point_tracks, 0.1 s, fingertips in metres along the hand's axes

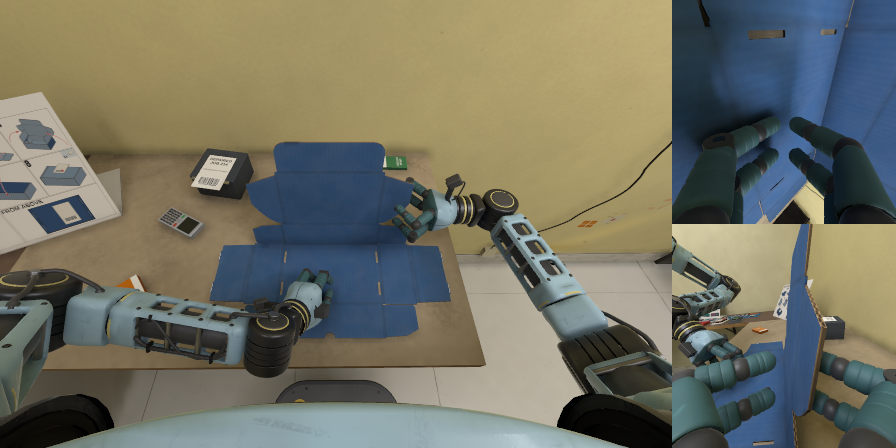R 109 -30 583, -100 -1 2, 2 -78 63, 24, tips 19 -14 107, 19 26 111, -19 23 109, -19 -16 107. L -33 135 603, 27 -14 95, 1 -99 -15, 8, tips 19 13 131, 19 -11 130, -19 -13 131, -19 13 131. Base. Head 0 56. Camera 601, 0 -56 -83
0: (445.0, 209.0, 0.581)
1: (388.2, 216.5, 0.570)
2: (386.1, 200.8, 0.597)
3 thumb: (0.019, -0.014, 0.107)
4 index: (0.019, 0.026, 0.111)
5 middle: (-0.019, 0.023, 0.109)
6 ring: (-0.019, -0.016, 0.107)
10: (297.5, 310.0, 0.489)
11: (319.9, 279.6, 0.601)
12: (319.9, 291.9, 0.605)
13 thumb: (0.019, 0.013, 0.131)
14 index: (0.019, -0.011, 0.130)
15 middle: (-0.019, -0.013, 0.131)
16 ring: (-0.019, 0.013, 0.131)
base: (0.000, 0.000, 0.000)
head: (-0.002, 0.976)

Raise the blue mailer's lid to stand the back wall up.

0: (441.4, 200.6, 0.594)
1: (384.8, 204.9, 0.581)
2: (384.0, 190.4, 0.631)
3 thumb: (0.019, -0.023, 0.109)
4 index: (0.019, 0.035, 0.117)
5 middle: (-0.019, 0.026, 0.110)
6 ring: (-0.019, -0.023, 0.109)
10: (297.6, 310.5, 0.495)
11: (320.0, 271.5, 0.604)
12: (320.3, 301.5, 0.613)
14 index: (0.019, -0.051, 0.134)
15 middle: (-0.019, -0.014, 0.131)
